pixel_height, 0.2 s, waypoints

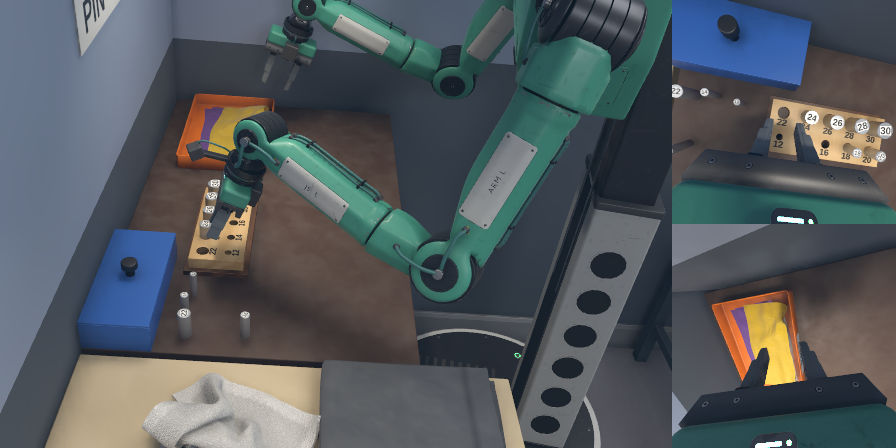R -77 774 1594, -31 95 0, 95 31 1, 45. L -151 803 1050, -38 93 1, -1 -1 100, 31. Base. Camera 899, 5 60 80, 100 -8 0

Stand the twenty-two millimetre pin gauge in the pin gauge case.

R276080125 L207240095500500500504 B500500500
